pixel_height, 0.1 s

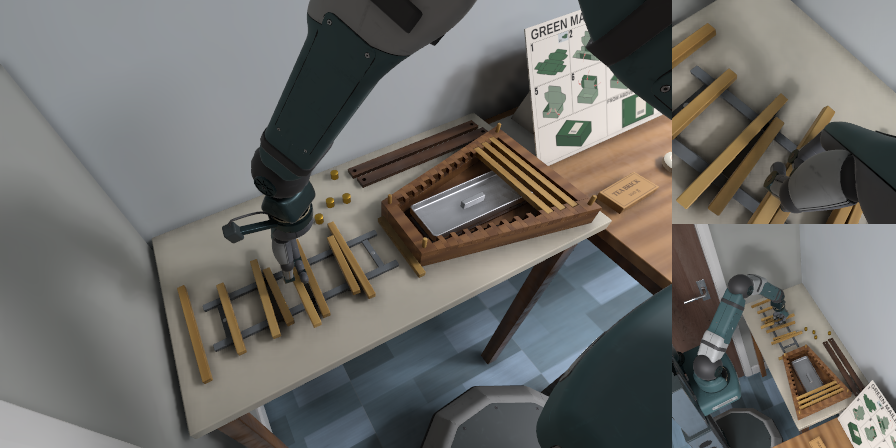R -111 553 324, 18 83 -54, -32 56 76, 0, tips 31 62 109, 20 42 64, 5 44 114. Base. Camera 594, -7 78 63, 100 9 0

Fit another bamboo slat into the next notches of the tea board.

R312271055500500500500t496501500i500499500m500500500 B500500500
